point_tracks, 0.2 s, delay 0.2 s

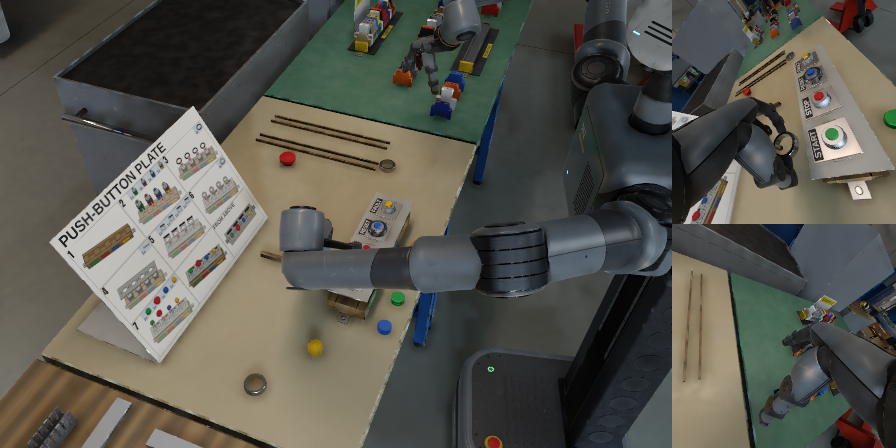R 214 -367 1557, 0 71 71, -45 -63 63, 96, tips 17 -13 122, 29 106 123, 6 107 125, -18 107 121. L -31 74 1219, 0 71 70, -7 70 -71, 20, tips 17 -21 108, 26 -70 109, 6 -45 63, -14 -42 57. Base. Camera 991, 0 -71 -71
0: (425.5, 32.4, 1.472)
1: (433.4, 88.1, 1.520)
2: (408.3, 65.8, 1.593)
3: (0.017, -0.013, 0.122)
4: (0.029, 0.106, 0.123)
5: (0.006, 0.107, 0.125)
6: (-0.018, 0.107, 0.121)
10: (317.9, 216.9, 1.135)
11: (318.3, 268.5, 1.205)
12: (320.1, 253.3, 1.233)
13: (0.017, -0.021, 0.108)
14: (0.026, -0.070, 0.109)
15: (0.006, -0.045, 0.063)
16: (-0.014, -0.042, 0.057)
base: (0.000, 0.000, 0.000)

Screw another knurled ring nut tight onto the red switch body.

0: (425.6, 32.4, 1.472)
1: (433.5, 88.0, 1.520)
2: (408.4, 65.7, 1.594)
10: (361.7, 201.0, 1.148)
11: (362.6, 249.2, 1.225)
12: (357.5, 240.8, 1.241)
13: (0.018, -0.027, 0.107)
14: (0.025, -0.064, 0.107)
16: (-0.013, -0.042, 0.056)
